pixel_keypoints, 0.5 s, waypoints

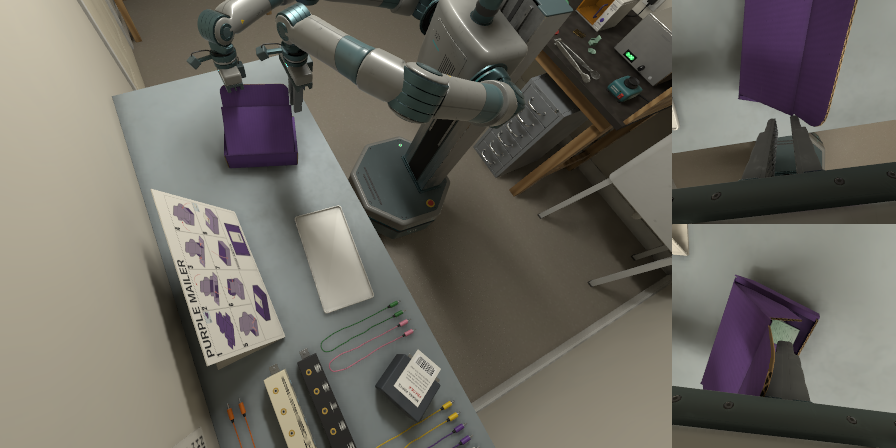R -311 -356 1025, -2 57 82, -43 -75 51, 0. L -124 -368 976, -11 37 92, -42 -86 30, 20. Base. Camera 960, 11 -38 -92

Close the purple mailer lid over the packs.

R395285502406340502404334502 L459273501 B500500500
